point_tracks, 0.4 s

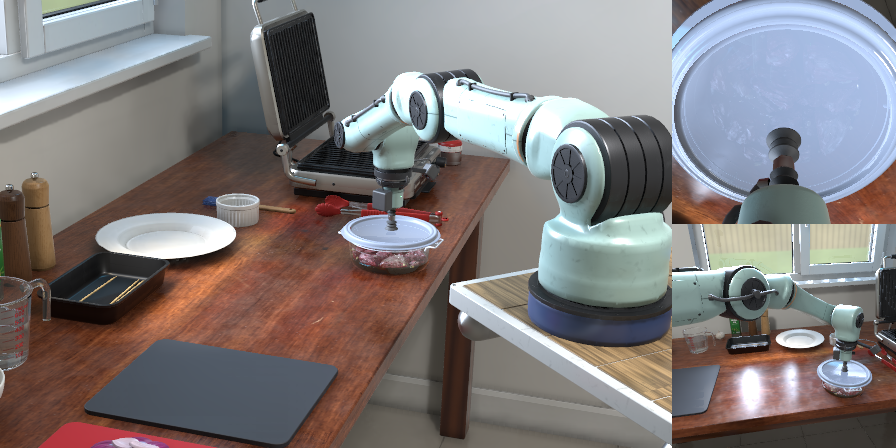R 104 16 2107, -1 94 33, 76 22 -61, 0. Camera 1509, 2 -95 -32
0: (392.3, 170.5, 2.068)
1: (386.1, 230.5, 2.114)
2: (394.5, 233.0, 2.101)

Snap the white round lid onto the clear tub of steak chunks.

0: (393.0, 168.8, 2.067)
1: (378.3, 226.6, 2.123)
2: (403.4, 233.9, 2.087)
